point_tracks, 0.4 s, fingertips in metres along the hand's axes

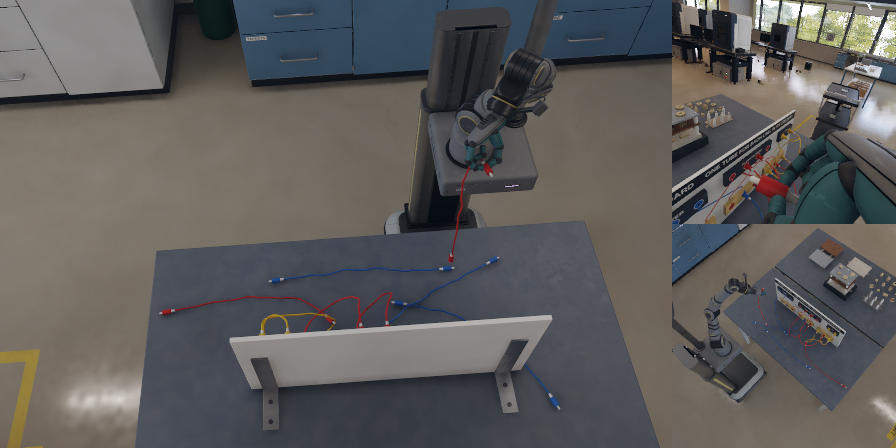R 309 -111 1286, 18 90 41, -96 24 -11, 3, tips 14 27 90, 16 47 91, 5 37 53. Base. Camera 1574, -3 -54 -84
0: (478.8, 113.4, 1.238)
1: (488.8, 168.1, 1.288)
2: (478.5, 170.6, 1.285)
3 thumb: (0.014, 0.027, 0.090)
4 index: (0.016, 0.047, 0.091)
5 middle: (0.005, 0.037, 0.053)
base: (0.000, 0.000, 0.000)

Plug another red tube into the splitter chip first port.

0: (478.0, 113.3, 1.238)
1: (487.5, 168.2, 1.288)
2: (478.5, 170.4, 1.285)
3 thumb: (0.016, 0.041, 0.083)
4 index: (0.018, 0.034, 0.083)
base: (0.001, 0.014, 0.000)
